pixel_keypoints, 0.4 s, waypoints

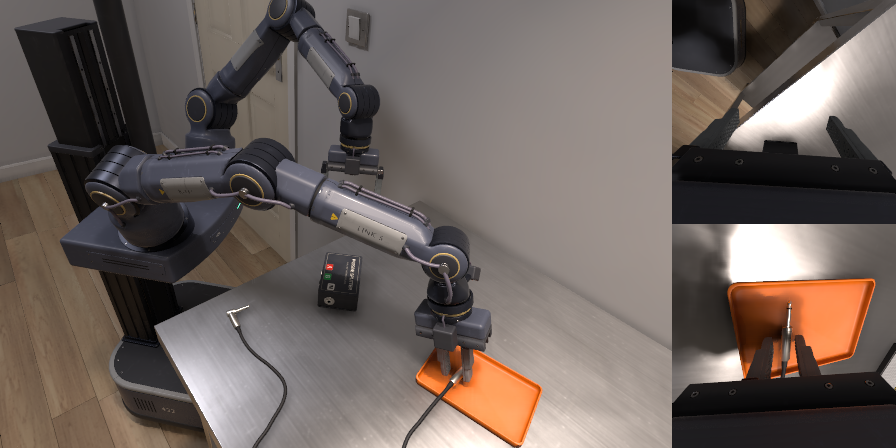R 205 248 680, 18 91 37, 82 7 -57, 26. L 33 -60 942, -7 88 48, 99 11 -6, 110. Camera 616, 6 -80 -60

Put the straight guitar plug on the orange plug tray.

R610598482598683490635696476 L517388500
